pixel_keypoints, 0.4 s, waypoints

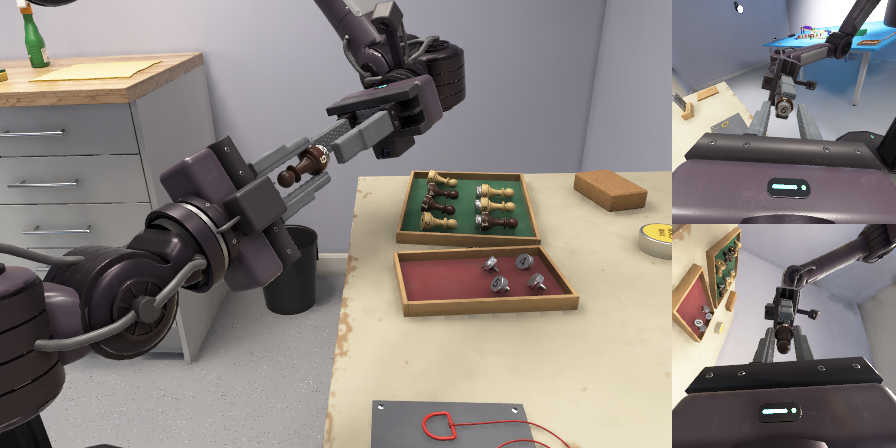R -28 -52 487, 57 -49 66, -49 -85 -20, 26. L -8 -68 505, -60 50 -62, -71 1 70, 38. Camera 350, -5 -90 -43

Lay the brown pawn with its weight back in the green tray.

R369502502477420486461402516 L564276505484375529526369532
